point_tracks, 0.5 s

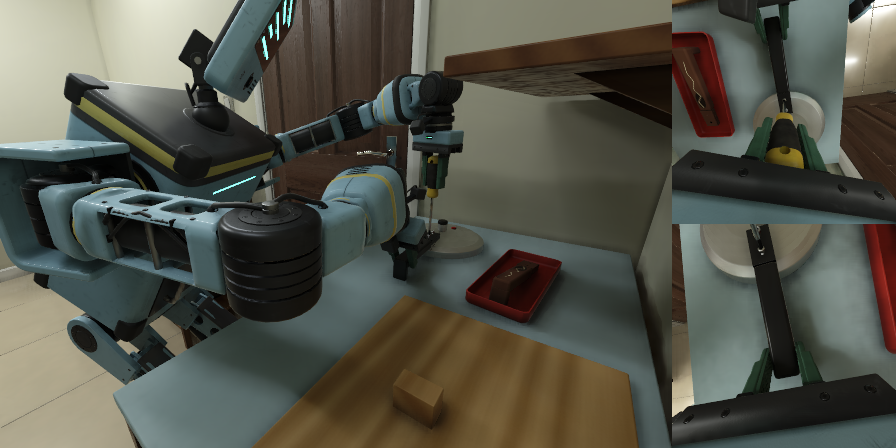R 156 81 682, 32 70 64, 78 18 -59, 32. L 238 -102 731, 4 93 35, -49 -29 82, 33. Base. Camera 349, -3 -94 -33
0: (393.0, 221.4, 0.605)
1: (393.3, 255.7, 0.697)
2: (414.1, 261.5, 0.667)
10: (436.4, 129.5, 0.689)
11: (424.7, 179.2, 0.753)
12: (441.1, 182.9, 0.709)
base: (0.000, 0.000, 0.000)

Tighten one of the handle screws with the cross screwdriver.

0: (393.2, 221.4, 0.605)
1: (399.6, 257.5, 0.688)
2: (407.7, 259.7, 0.676)
10: (436.6, 126.6, 0.688)
11: (431.7, 177.6, 0.738)
12: (434.2, 179.3, 0.719)
